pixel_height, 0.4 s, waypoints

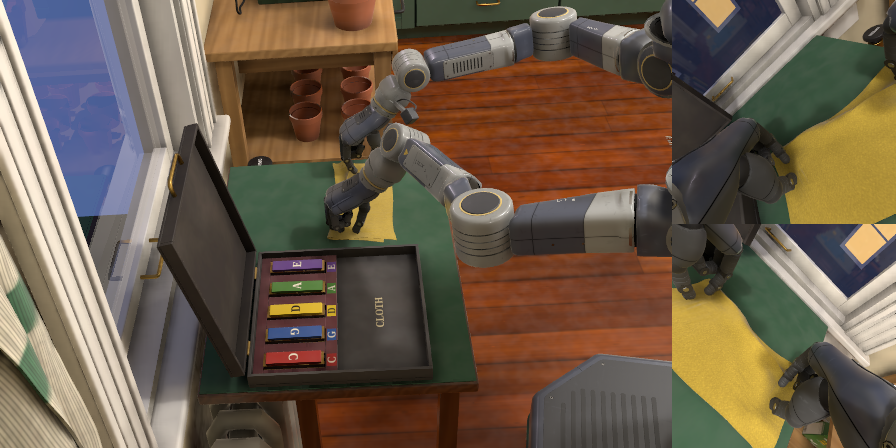R -14 1077 1413, 0 100 0, -98 0 -18, 8, tips 16 30 125, 15 62 126, 6 43 75, -10 40 66, -22 39 60. L -44 1077 1224, 0 100 0, 100 0 -10, 6, tips 15 -31 124, 16 -60 125, 6 -43 74, -10 -40 66, -22 -39 59. Base. Camera 1092, -4 66 75, 100 6 0

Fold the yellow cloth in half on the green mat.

R359166013500501500492t500511497i502492498m500500497r500500497l501500497 L340227013500500500494t501490498i501507498m500500498r500500498l501500498 B500500500
